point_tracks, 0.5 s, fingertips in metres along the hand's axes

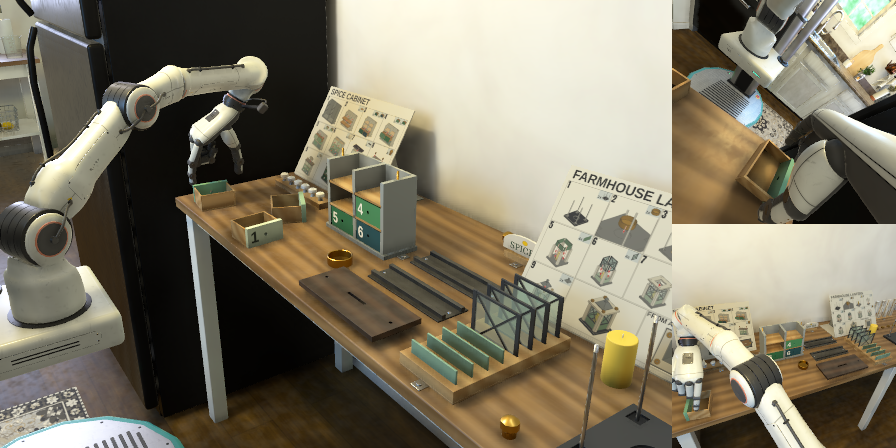R -341 -143 1898, 0 86 51, -87 25 -42, 79, tips 22 -2 177, 21 134 178, 9 62 105, -14 57 93, -30 56 85. Base. Camera 694, -2 -92 -39
0: (210.3, 133.0, 1.837)
1: (230.9, 168.6, 1.919)
2: (197.8, 176.3, 1.878)
3 thumb: (0.022, -0.002, 0.177)
4 index: (0.021, 0.134, 0.178)
5 middle: (0.009, 0.062, 0.105)
6 ring: (-0.014, 0.057, 0.093)
7 little: (-0.030, 0.056, 0.085)
base: (0.000, 0.000, 0.000)

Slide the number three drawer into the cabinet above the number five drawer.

0: (205.5, 131.5, 1.859)
1: (224.6, 167.5, 1.940)
2: (190.9, 172.8, 1.904)
6 ring: (-0.014, 0.056, 0.093)
7 little: (-0.030, 0.056, 0.084)
